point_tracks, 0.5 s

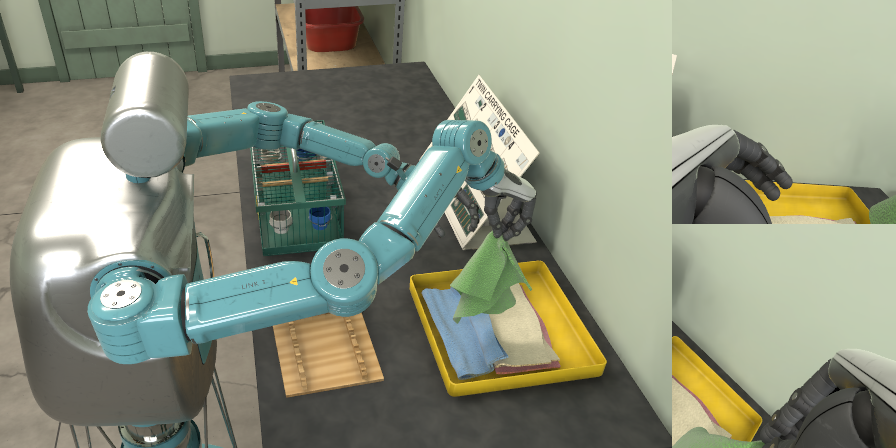R 292 10 1170, 0 80 60, 98 -12 15, 0, tips 14 37 124, 21 49 125, 5 48 126. L 255 7 1422, 27 90 -33, -96 23 -17, 57, tips 15 -11 124, 21 -82 125, 4 -83 126. Base. Camera 1855, -1 -80 -60
0: (513.9, 170.0, 1.098)
1: (497.7, 229.3, 1.169)
2: (508.6, 227.9, 1.172)
3: (0.014, 0.037, 0.124)
4: (0.021, 0.049, 0.125)
5: (0.005, 0.048, 0.126)
10: (437.5, 176.2, 1.461)
11: (438.9, 230.5, 1.415)
12: (472.6, 222.3, 1.428)
13: (0.015, -0.011, 0.124)
14: (0.021, -0.082, 0.125)
15: (0.004, -0.083, 0.126)
base: (0.000, 0.000, 0.000)

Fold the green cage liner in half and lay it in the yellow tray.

0: (514.0, 169.9, 1.098)
1: (497.9, 229.2, 1.169)
2: (508.7, 227.8, 1.172)
3: (0.020, 0.072, 0.106)
4: (0.019, 0.026, 0.113)
5: (0.005, 0.037, 0.119)
10: (437.4, 176.1, 1.461)
11: (438.8, 230.3, 1.415)
12: (472.5, 222.1, 1.428)
14: (0.021, -0.083, 0.126)
